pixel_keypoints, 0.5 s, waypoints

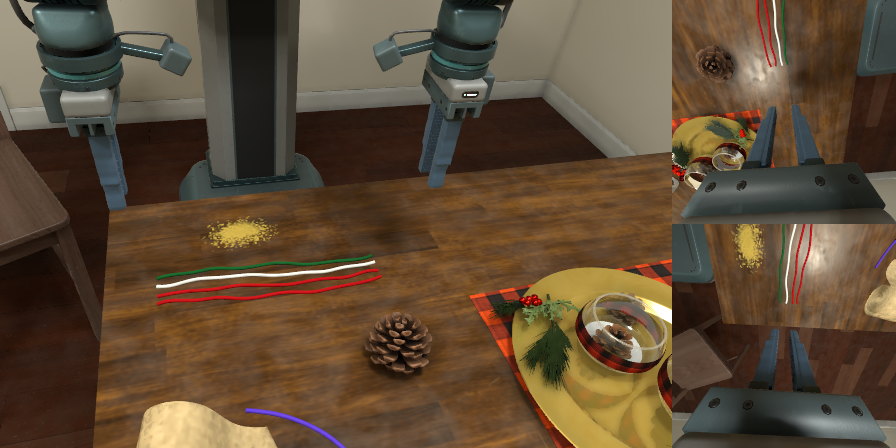R -243 -36 583, -8 74 67, 22 67 -71, 15. L 121 -68 662, -8 74 67, -22 -66 71, 22. Camera 542, 8 -74 -66

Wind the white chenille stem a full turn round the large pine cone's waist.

R283463661 L592430640
